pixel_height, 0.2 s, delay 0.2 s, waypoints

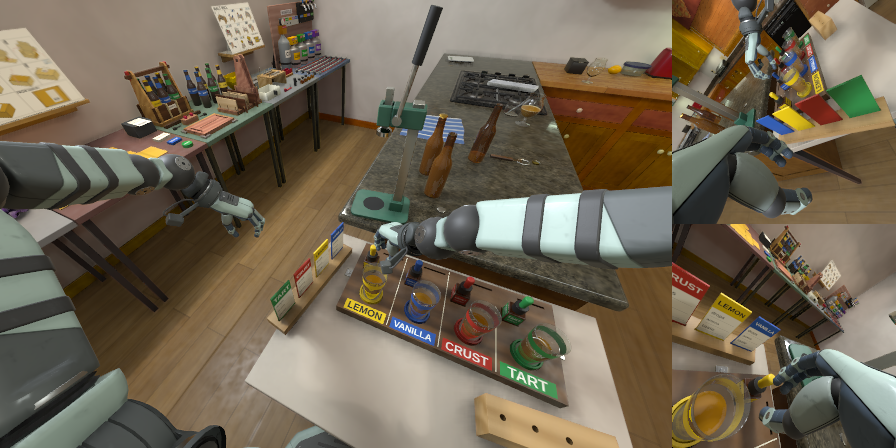R 119 474 368, -2 100 7, -34 -8 94, 26, tips 13 20 104, 20 58 105, 5 59 105, -9 34 56. L -224 453 415, 0 100 -1, -99 0 -13, 37, tips 13 -15 104, 20 -64 105, 5 -64 105, -9 -34 55. Base. Camera 640, 0 71 70, 100 0 0

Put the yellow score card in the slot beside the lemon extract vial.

R341242167503454502501t500500500i500500500m500499500r500500500 L245232188500501500501t500500500i500500500m500501500r500500500 B500501500
